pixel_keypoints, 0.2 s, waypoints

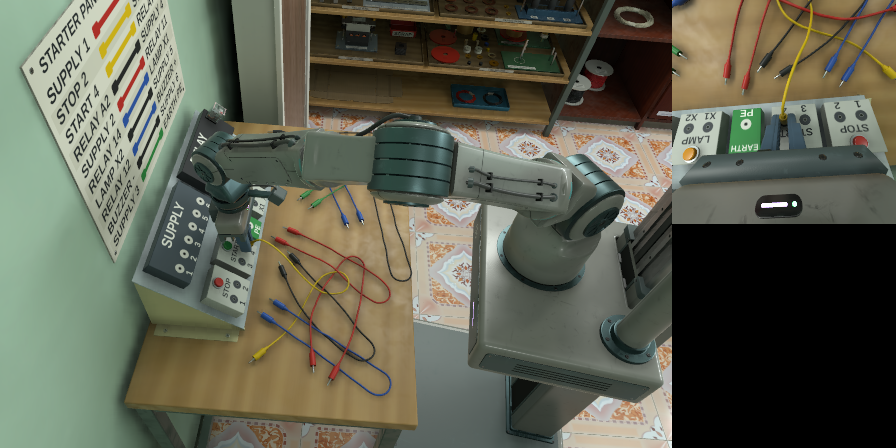R -176 36 1009, 6 64 77, -6 77 -64, 10. Base. Camera 1692, 6 -64 -77

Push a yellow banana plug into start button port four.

R397465500411514503408539497 B500500500
